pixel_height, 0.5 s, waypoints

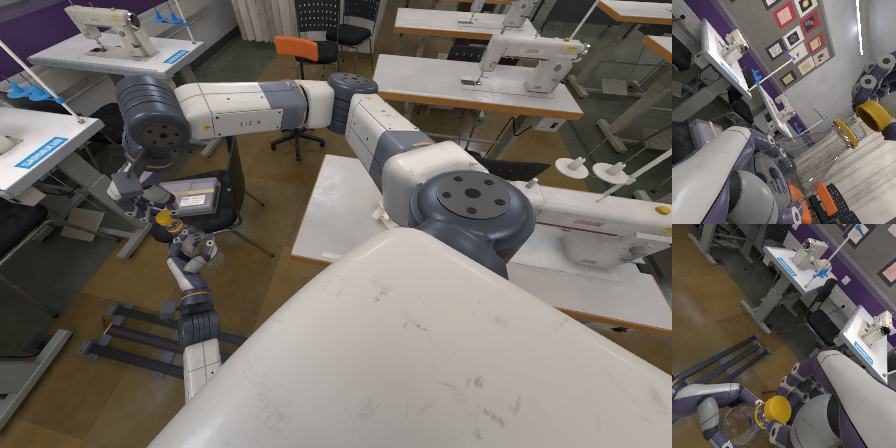R -346 370 260, 0 100 0, -99 0 -12, 23, tips 15 29 124, 20 69 126, 4 66 125, -12 62 122, -27 64 109. L -340 495 284, 29 -11 95, 96 3 -29, 34, tips 15 -24 123, 21 -76 125, 5 -71 122, -12 -73 120, -28 -103 103. Base. Head -51 57. Camera 715, 0 84 54, 100 0 0

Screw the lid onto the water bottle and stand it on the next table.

R168219330500500500485t503523492i499481494m500493497r500500500l500500500 L201235220500500500485t502480495i500514498m500503499r500503500l500500500 B500500500
